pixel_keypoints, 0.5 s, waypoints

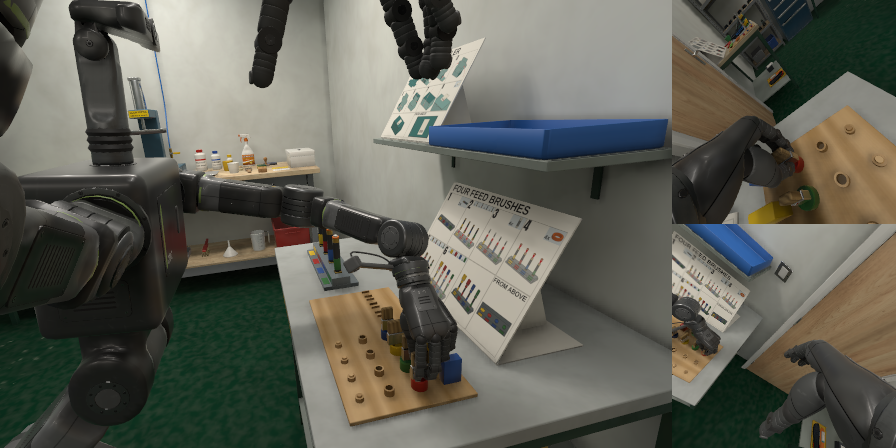R 6 -114 265, 7 96 28, 98 -13 18, 96, tips 15 -12 123, 21 106 124, 4 106 125, -13 107 122, -28 104 102. L 141 244 625, 6 96 28, -22 -26 94, 6, tips 15 -36 125, 24 -57 126, 7 -57 126, -10 -40 65, -21 -39 58. Base. Camera 462, -7 -96 -28

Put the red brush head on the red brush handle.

R495073500 L582579478580673475584684484t502485495i498507497m499508496r500500494l501499496 B500500500
